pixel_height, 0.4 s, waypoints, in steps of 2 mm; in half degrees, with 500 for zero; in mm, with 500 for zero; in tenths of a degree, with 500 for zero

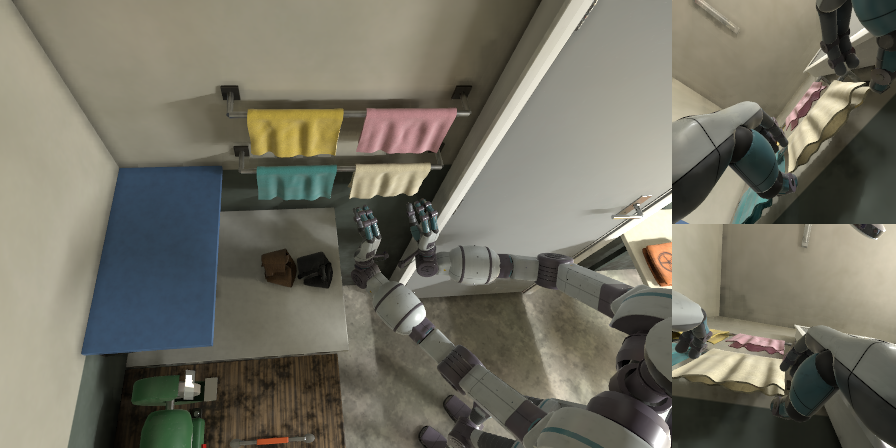R 363 1138 711, -43 -48 77, 24 -88 -41, 50, tips 21 23 153, 30 93 155, 6 93 154. L 176 1146 685, -39 -46 80, -20 89 42, 50, tips 21 -23 153, 30 -93 155, 6 -93 155. Base. Camera 2227, 7 87 48, 100 -8 0

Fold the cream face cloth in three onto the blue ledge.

R413196558500500500501t500500500m500500500 L356199554500500500499t500499501i500500500 B500500500
